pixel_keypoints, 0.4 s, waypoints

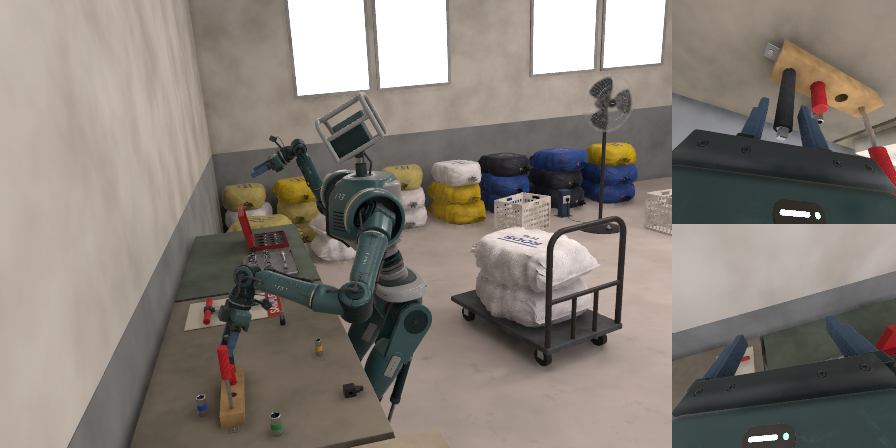R -337 -218 2060, -88 47 9, -7 -30 95, 110. L -297 337 1335, -29 95 8, 42 20 -89, 42. Base. Camera 747, -9 -96 -25

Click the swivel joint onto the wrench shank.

L409595503399664507395652501 B500500500
